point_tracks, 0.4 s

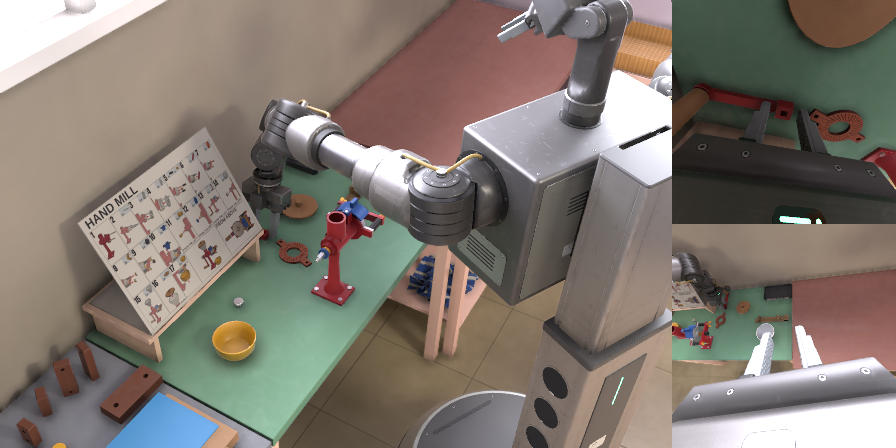R 384 -432 1722, -71 32 63, 36 -61 71, 32. L -171 13 1825, -10 86 51, 87 32 -37, 38. Base. Camera 1908, 0 -76 -65
0: (552.4, 4.9, 1.646)
1: (502.8, 36.5, 1.704)
2: (507.6, 26.4, 1.741)
10: (266.0, 184.1, 1.764)
11: (273.6, 232.3, 1.814)
12: (253.2, 224.5, 1.835)
base: (0.000, 0.000, 0.000)

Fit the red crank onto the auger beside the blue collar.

10: (266.4, 184.1, 1.764)
11: (268.9, 230.4, 1.820)
12: (258.6, 226.5, 1.830)
